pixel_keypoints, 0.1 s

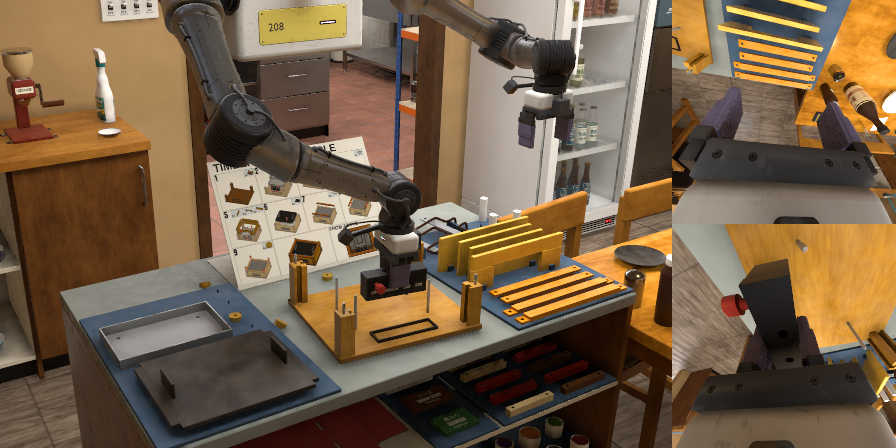R 115 104 1597, 0 92 39, -36 -36 86, 32. L 451 -187 1752, 0 92 38, 86 -20 47, 94. Base. Camera 846, 0 -92 -38

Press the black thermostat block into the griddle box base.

R567524508568610516563604499 L711288500725364500686376500 B500500500
